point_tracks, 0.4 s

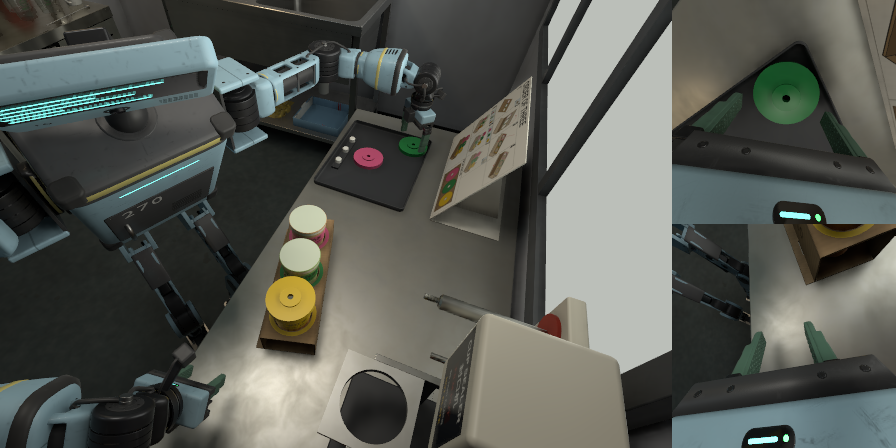R -243 281 640, 11 10 99, 97 20 -13, 55. L 257 -289 1168, -3 63 78, 36 73 -58, 110. Base. Camera 751, 3 -64 -77
0: (163.0, 403.0, 0.521)
1: (183.8, 370.6, 0.645)
2: (221.2, 381.2, 0.635)
10: (419.6, 104.9, 1.075)
11: (421.4, 148.7, 1.131)
12: (402.6, 125.8, 1.206)
base: (0.000, 0.000, 0.000)

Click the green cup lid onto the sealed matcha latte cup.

0: (163.0, 402.9, 0.521)
1: (183.9, 370.5, 0.645)
2: (221.2, 381.1, 0.635)
10: (419.8, 108.8, 1.083)
11: (421.3, 151.5, 1.140)
12: (403.0, 129.6, 1.212)
